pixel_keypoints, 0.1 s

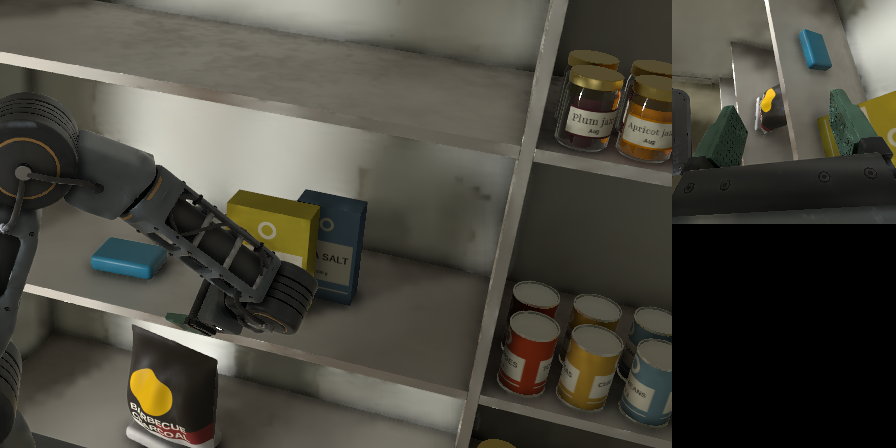R -197 93 1101, -70 2 71, 33 -88 34, 81. Camera 760, 9 -88 -46

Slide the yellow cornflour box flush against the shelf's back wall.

R416601510356658512373555508
